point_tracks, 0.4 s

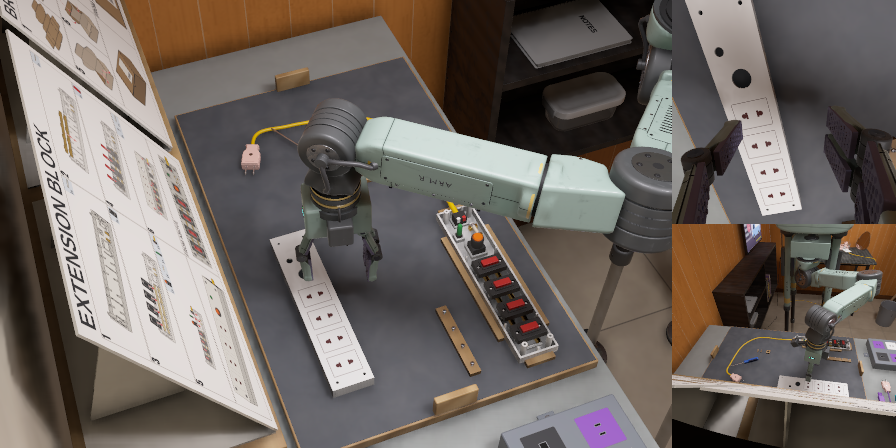R 4 57 1304, 3 64 77, 99 -12 6, 72. Base. Camera 1124, -2 -65 -76
0: (335.3, 206.9, 1.212)
1: (304.1, 268.8, 1.301)
2: (371.2, 260.6, 1.307)
base: (0.000, 0.000, 0.000)

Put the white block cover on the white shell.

0: (312.9, 231.4, 1.217)
1: (283.0, 297.8, 1.298)
2: (349.2, 277.5, 1.318)
